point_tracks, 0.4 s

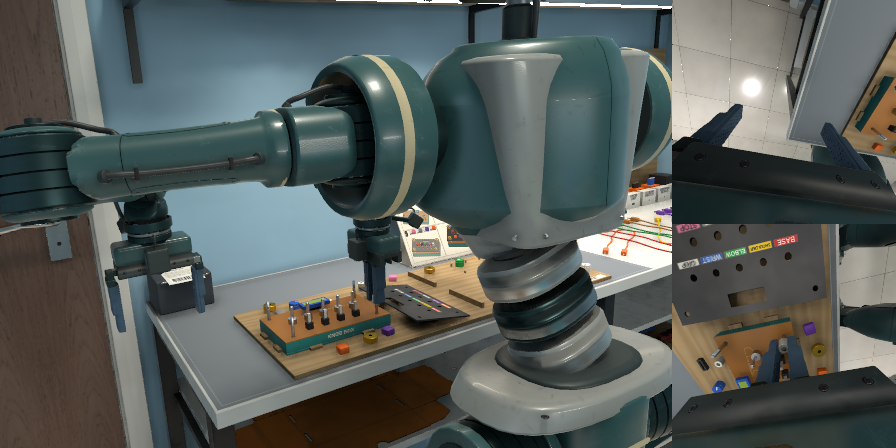R 74 132 1035, 6 97 23, 49 17 -85, 12. L -272 139 866, 6 97 24, 88 -17 45, 110. Base. Camera 448, -6 -97 -24
0: (371.8, 231.6, 1.007)
1: (369.9, 291.6, 1.049)
2: (379.5, 296.4, 1.021)
10: (149.5, 238.3, 0.837)
11: (201.7, 302.7, 0.895)
12: (116.7, 322.9, 0.836)
base: (0.000, 0.000, 0.000)

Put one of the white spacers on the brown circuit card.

0: (372.0, 233.7, 1.008)
1: (371.8, 294.4, 1.044)
2: (377.8, 297.5, 1.027)
10: (149.7, 238.0, 0.838)
11: (201.8, 302.4, 0.895)
12: (116.8, 322.6, 0.837)
